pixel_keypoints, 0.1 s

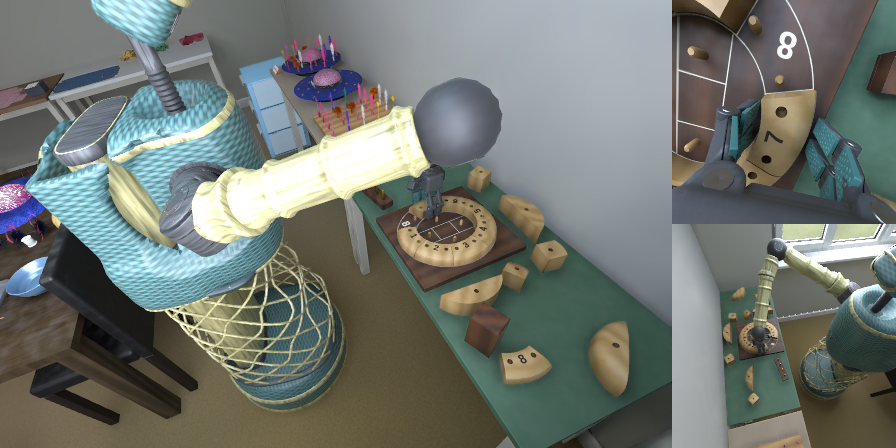R 297 -61 1074, 15 70 70, -35 -63 70, 72. Base. Camera 803, -15 -69 -71

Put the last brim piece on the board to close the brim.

R591426497 B500500500
